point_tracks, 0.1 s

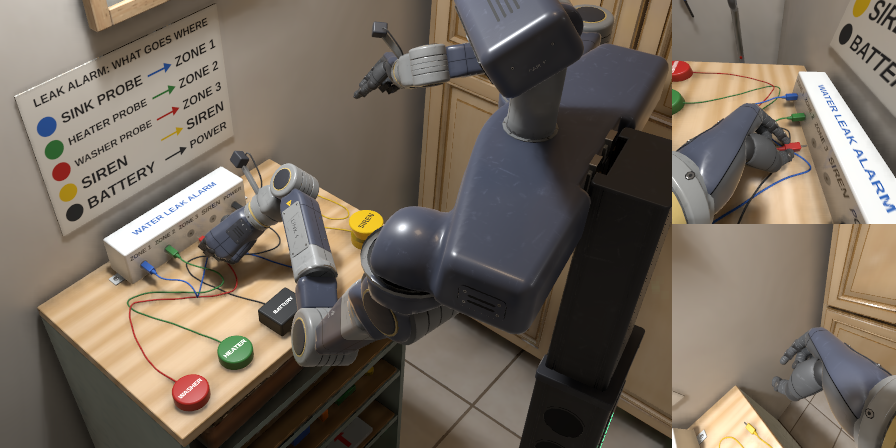R 53 -276 1570, -65 41 64, 29 -64 71, 12, tips 15 27 124, 15 66 125, 6 44 74, -10 40 66, -22 39 60. L -249 36 1507, -46 21 86, 61 -63 48, 1, tips 14 -34 124, 16 -56 126, 7 -45 62, -10 -42 56, -22 -42 51. Base. Camera 1072, -2 -74 -67
0: (402.7, 54.4, 1.493)
1: (358.9, 91.1, 1.559)
2: (363.1, 82.9, 1.582)
3: (0.015, 0.027, 0.124)
4: (0.015, 0.066, 0.125)
5: (0.006, 0.044, 0.074)
6: (-0.010, 0.040, 0.066)
7: (-0.022, 0.039, 0.060)
10: (228.7, 229.4, 1.404)
11: (211.1, 238.2, 1.512)
12: (203.6, 245.2, 1.502)
13: (0.014, -0.034, 0.124)
14: (0.016, -0.056, 0.126)
15: (0.007, -0.045, 0.062)
16: (-0.010, -0.042, 0.056)
17: (-0.022, -0.042, 0.051)
base: (0.000, 0.000, 0.000)

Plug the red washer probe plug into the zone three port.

0: (402.6, 54.4, 1.493)
1: (358.8, 91.1, 1.559)
2: (363.1, 82.9, 1.582)
5: (0.006, 0.043, 0.074)
6: (-0.010, 0.040, 0.065)
7: (-0.021, 0.039, 0.060)
10: (226.8, 227.4, 1.408)
11: (208.4, 237.6, 1.515)
12: (201.6, 244.3, 1.505)
13: (0.017, -0.058, 0.115)
14: (0.021, -0.032, 0.115)
16: (-0.011, -0.043, 0.056)
17: (-0.021, -0.041, 0.051)
